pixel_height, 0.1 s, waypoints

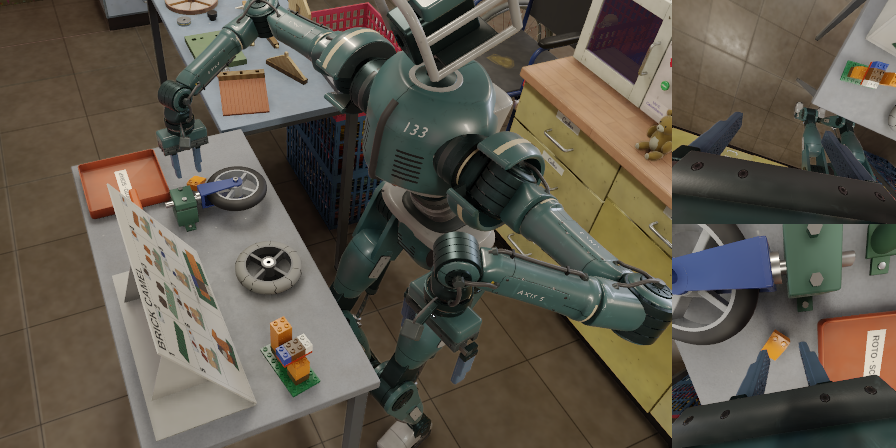R -315 1069 1226, 4 100 -7, -86 0 -51, 41. L 196 851 574, 0 100 0, -58 0 82, 110. Base. Camera 1129, 4 71 70, 100 -5 0

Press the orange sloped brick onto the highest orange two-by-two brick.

R188169062504537502508 L432346278 B500500500
